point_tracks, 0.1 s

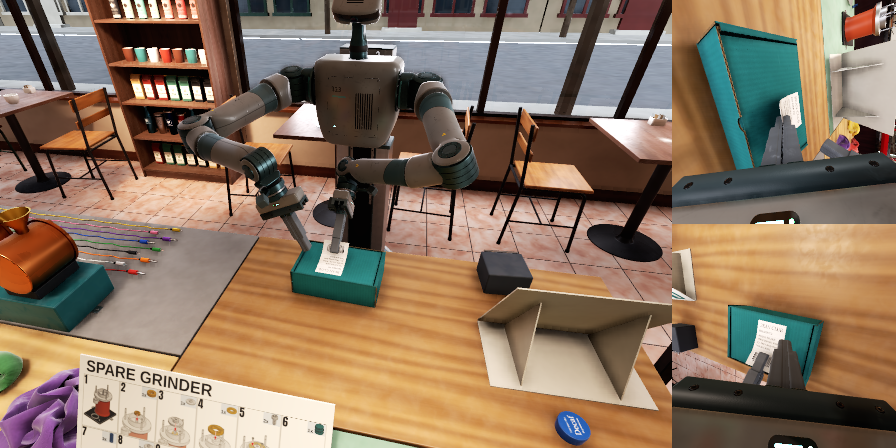R -84 60 997, 42 81 42, -87 23 43, 0. L -3 76 1059, -19 95 -26, -17 -29 -94, 0. Base. Camera 756, -1 -83 -56
0: (284.5, 209.2, 0.947)
1: (307.9, 243.8, 0.993)
2: (301.9, 245.2, 1.001)
10: (341.3, 210.5, 1.090)
11: (333.3, 247.7, 1.050)
12: (334.5, 249.2, 1.069)
base: (0.000, 0.000, 0.000)

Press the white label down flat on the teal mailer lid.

0: (303.6, 223.6, 0.958)
1: (325.8, 257.2, 1.003)
2: (319.8, 258.5, 1.012)
10: (341.7, 211.4, 1.095)
11: (333.8, 248.5, 1.055)
12: (334.9, 249.9, 1.074)
